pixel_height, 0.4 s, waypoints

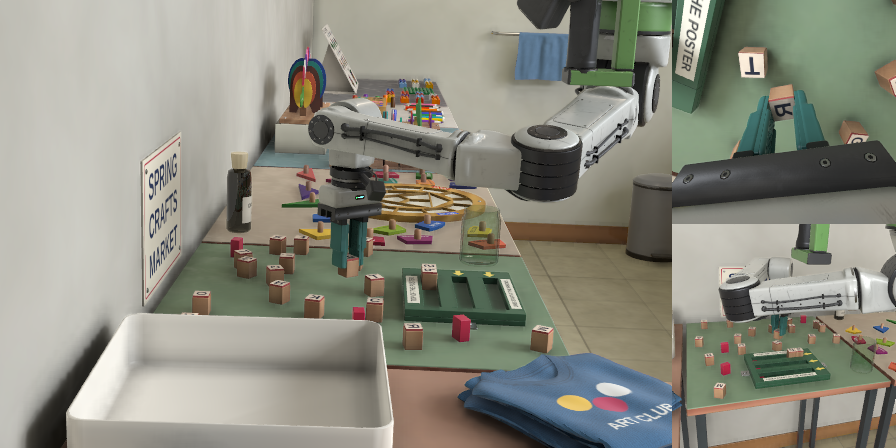R 34 453 1631, -1 100 0, -81 -1 -59, 24. Base. Camera 508, 1 24 97, 100 -3 0

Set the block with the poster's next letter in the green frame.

R369243081501427500476 B500500500
